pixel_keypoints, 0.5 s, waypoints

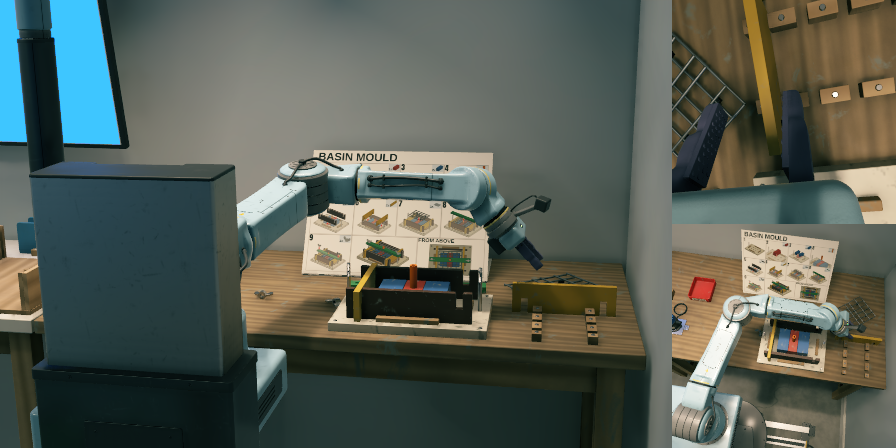R 389 75 1867, 67 74 4, -21 24 -95, 46. Base. Camera 631, -2 -97 -24

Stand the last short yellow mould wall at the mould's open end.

R685523510725586504724596515 B500500500
